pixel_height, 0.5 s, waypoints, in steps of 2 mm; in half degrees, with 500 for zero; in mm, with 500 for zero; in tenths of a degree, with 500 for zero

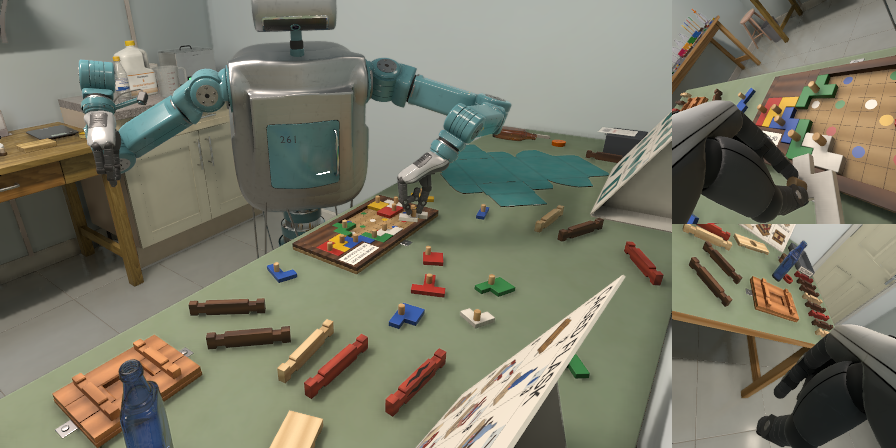R -485 335 952, 0 100 0, 20 0 -98, 12, tips 15 28 125, 15 65 126, 7 43 74. L 169 449 1004, 0 100 0, 97 0 26, 2, tips 15 -33 125, 16 -56 126, 6 -44 69. Base. Camera 1310, -1 43 90, 100 3 0

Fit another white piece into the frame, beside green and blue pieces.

R114176488500500500501t500500499i500500500m500500500 L387207431500598500498t501495499i501504499m500500500 B500500500
